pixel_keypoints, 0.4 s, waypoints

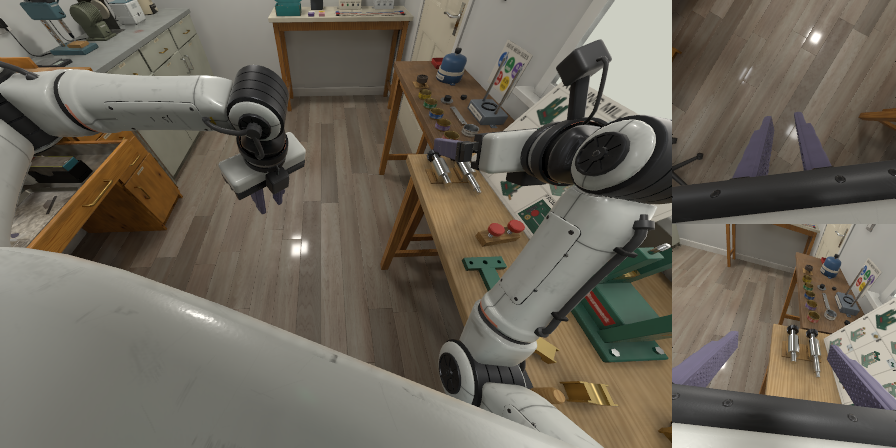R 265 -154 418, 7 -40 91, 99 -6 -10, 128. L -147 -47 495, -23 35 91, 75 -53 39, 30. Base. Head 19 53. Camera 515, 0 -59 -80

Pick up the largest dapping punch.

R684384496599382497682370497 L429422496443459497423475497 B509500493
